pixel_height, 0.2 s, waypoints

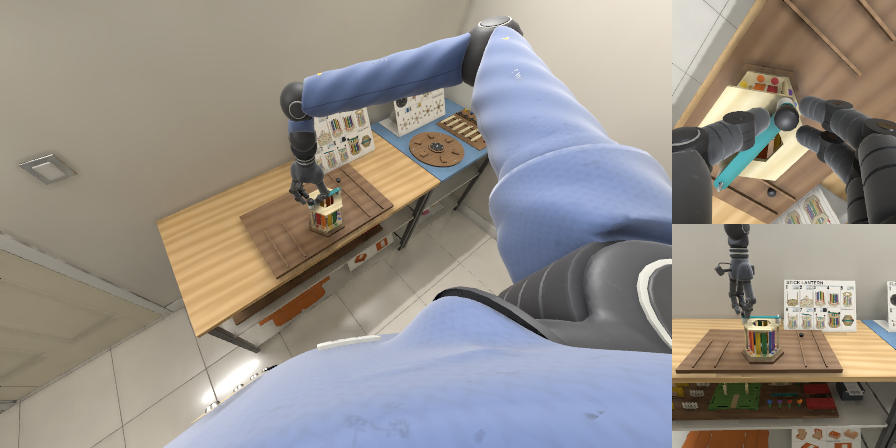R -95 667 572, -1 100 0, -95 -1 31, 25, tips 0 -25 176, 15 23 178, -15 23 178. Base. Head -20 55. Camera 881, 0 82 57, 100 0 0

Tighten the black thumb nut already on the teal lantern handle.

R310198214500454499499t500500500i500501500m500499500 B500500500 E501500
